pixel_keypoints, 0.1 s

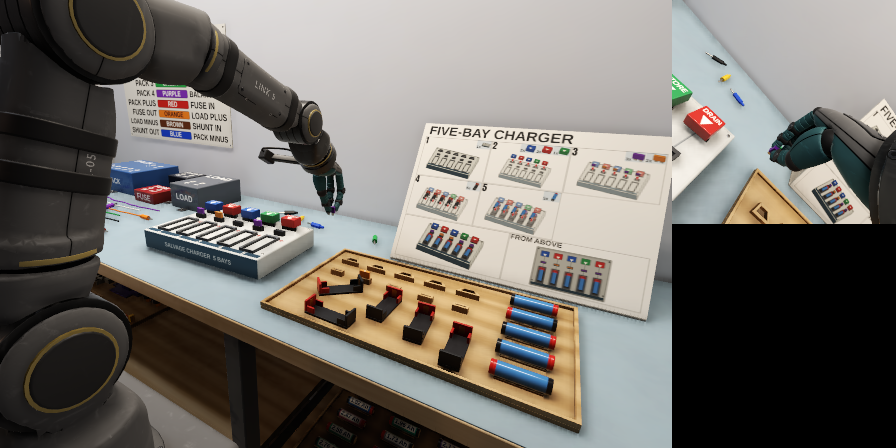R -12 -36 738, 5 89 45, 46 -42 78, 0, tips 13 33 104, 18 45 105, 3 46 105. Base. Camera 1130, 3 -95 -32

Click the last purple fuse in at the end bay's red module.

R449388501454477505458473499t502515494i499490496m501496498 B500500500
